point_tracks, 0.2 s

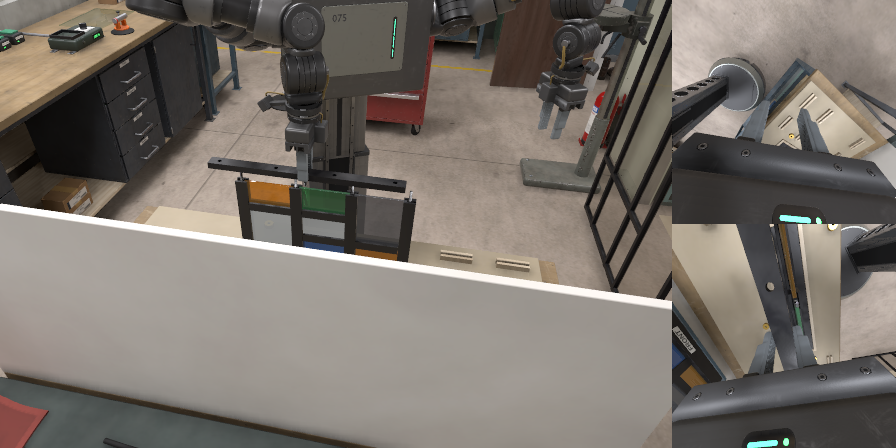R -64 -110 1023, -2 79 61, 20 -60 78, 26. L 506 -225 1171, -1 79 62, 27 60 -76, 40. Base. Camera 1722, 1 -79 -62
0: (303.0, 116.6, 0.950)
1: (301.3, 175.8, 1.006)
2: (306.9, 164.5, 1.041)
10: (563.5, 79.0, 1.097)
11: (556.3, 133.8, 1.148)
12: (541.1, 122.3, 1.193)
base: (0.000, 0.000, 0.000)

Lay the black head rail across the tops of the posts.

0: (320.1, 112.7, 0.962)
1: (319.2, 168.2, 1.028)
2: (321.3, 163.3, 1.044)
10: (563.6, 79.1, 1.097)
11: (556.3, 133.9, 1.148)
12: (541.1, 122.4, 1.194)
